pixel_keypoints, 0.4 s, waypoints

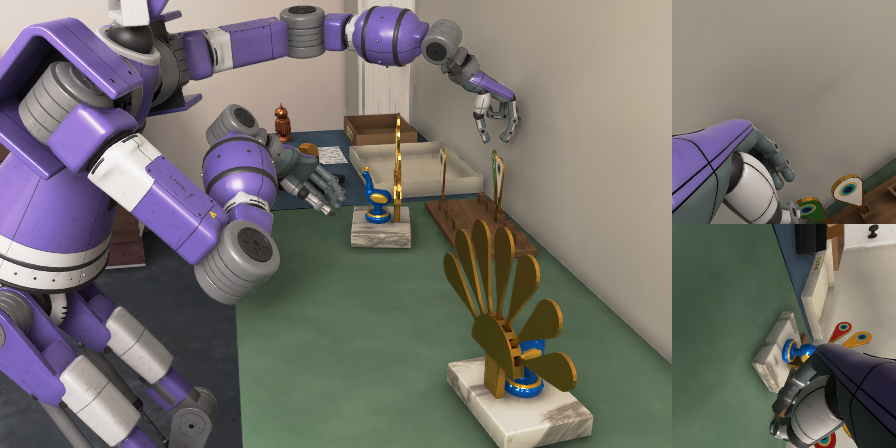R -13 -28 1293, 69 71 -11, 34 -19 92, 4, tips 15 37 124, 21 56 125, 4 56 125, -12 57 122. L 325 -180 1470, 7 92 37, -99 11 -7, 22, tips 15 -28 125, 23 -65 126, 6 -65 126, -10 -41 66. Base. Camera 1371, -2 -93 -36

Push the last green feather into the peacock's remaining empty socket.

R446407500488478499494474502t500500500i501500501m500501500 L657288503648376503665374503t500497500i500503500m500502500r500500500 B499500500
